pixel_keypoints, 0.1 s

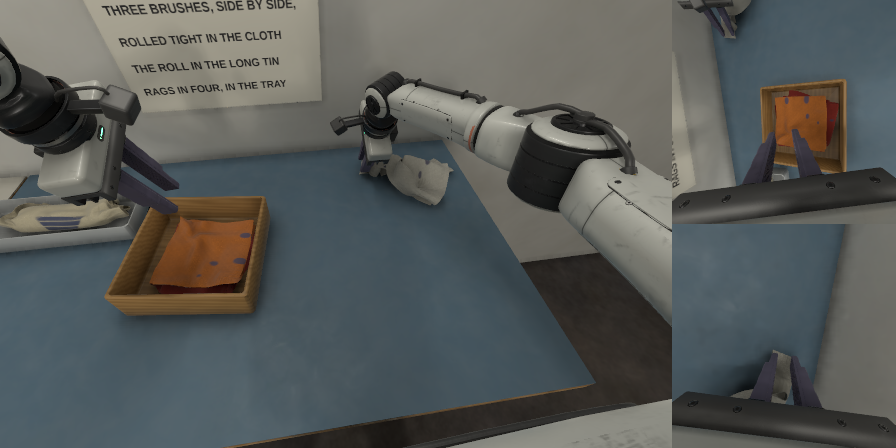R 73 -159 771, -6 25 97, -12 -96 24, 23. L -263 -44 467, 9 33 94, 13 93 -34, 29. Base. Head -10 50. Camera 520, 0 -64 -76

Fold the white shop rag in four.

R536376514528420514526402511 L269393500330478500332435500 E499500
